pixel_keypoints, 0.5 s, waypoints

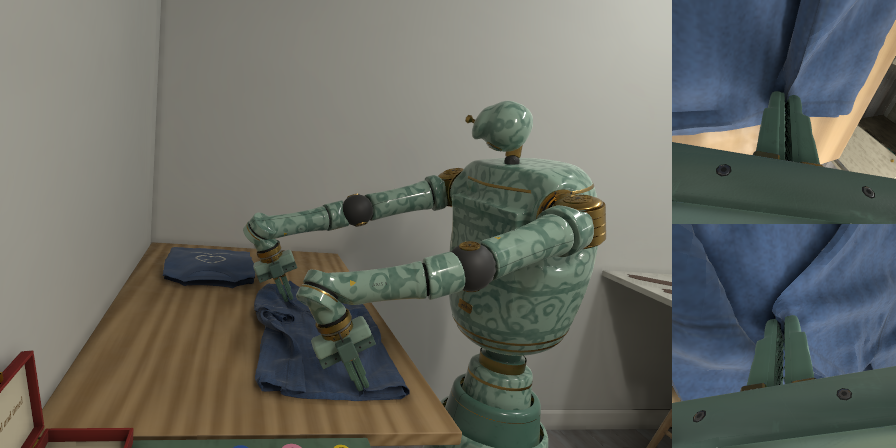R -137 204 1464, 33 91 26, 93 -36 9, 4. L 49 312 1021, 38 89 27, 91 -41 8, 2. Base. Camera 1319, 11 -98 -19

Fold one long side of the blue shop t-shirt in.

R436549500446609500456602500 L501658500532727500516739499 B500500500
